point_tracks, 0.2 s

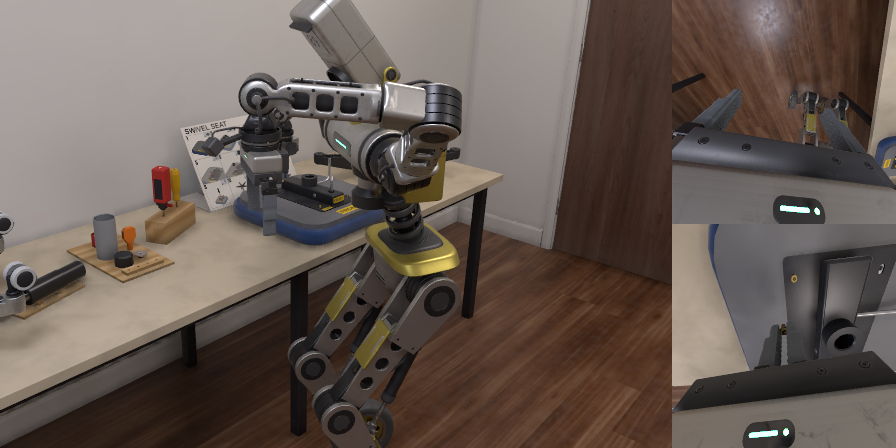R -174 -161 2284, -2 93 37, 56 -30 77, 9. L -128 -15 1195, -3 93 38, -32 -37 87, 110. Base. Camera 1528, 2 -93 -38
0: (281.8, 138.4, 2.239)
1: (279.2, 175.1, 2.272)
2: (284.8, 173.0, 2.295)
10: (259.2, 146.6, 1.149)
11: (252.1, 201.4, 1.251)
12: (269.2, 228.3, 1.138)
base: (0.000, 0.000, 0.000)

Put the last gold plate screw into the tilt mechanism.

0: (289.0, 131.6, 2.280)
1: (287.0, 167.4, 2.317)
2: (290.9, 165.9, 2.333)
10: (259.2, 147.0, 1.149)
11: (252.1, 201.7, 1.252)
12: (269.2, 228.7, 1.138)
